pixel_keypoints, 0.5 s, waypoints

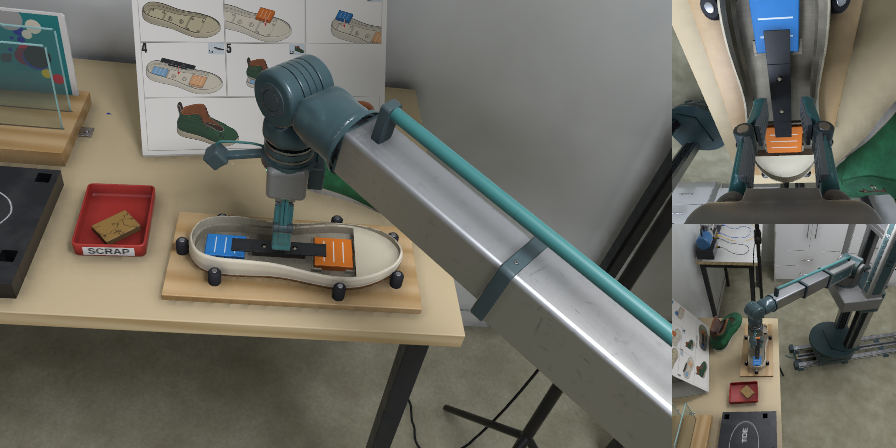R -76 7 904, -12 71 69, -2 -70 71, 34. Camera 1509, 12 -71 -69

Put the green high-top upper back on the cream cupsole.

R494267479479416461488350500
